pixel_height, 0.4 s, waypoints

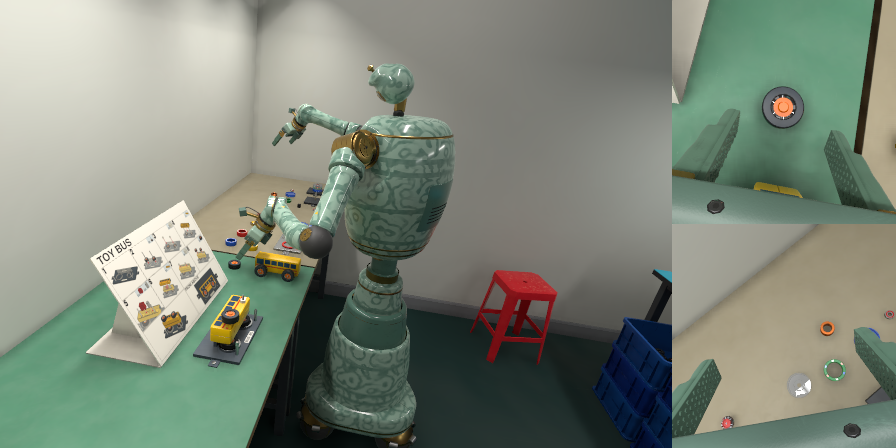R -213 393 1983, -52 77 38, 59 0 81, 110. L -249 651 1282, -51 86 7, 13 0 99, 71. Base. Camera 720, 4 37 93, 99 -12 0

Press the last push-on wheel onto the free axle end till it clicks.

R282141327 L238257040 B500500500
